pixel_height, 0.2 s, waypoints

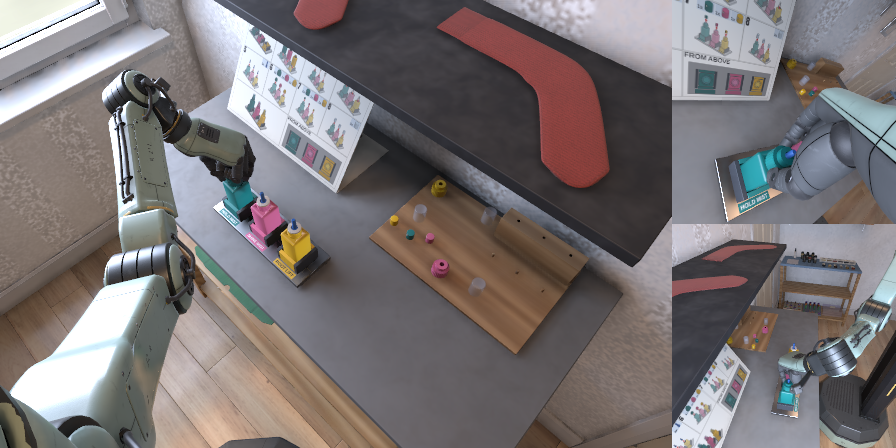R -228 757 628, 0 100 0, 100 0 -1, 15, tips 20 33 149, 20 80 150, 8 54 76, -13 52 68. Base. Camera 888, -1 83 55, 100 1 0

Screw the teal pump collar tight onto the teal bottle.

R232174131500498500485t501505499i501496499m500500501r500499500 B500500500
